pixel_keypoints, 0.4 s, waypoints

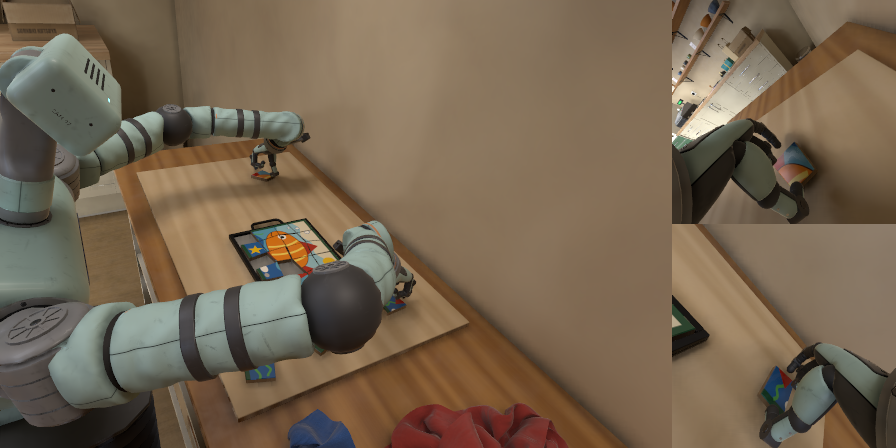R 111 158 892, -10 84 54, 84 -22 49, 32, tips 12 8 92, 13 70 93, 5 36 62. L -212 -150 1302, -10 83 54, 81 39 -45, 34, tips 13 -7 92, 13 -71 93, 6 -36 62. Base. Camera 627, 10 -84 -54

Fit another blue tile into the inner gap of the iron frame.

R564547504544623505563612502t500500500i500500500m500500500 L428365500433426502422419498t500500501i500500501m500500500 B500500500
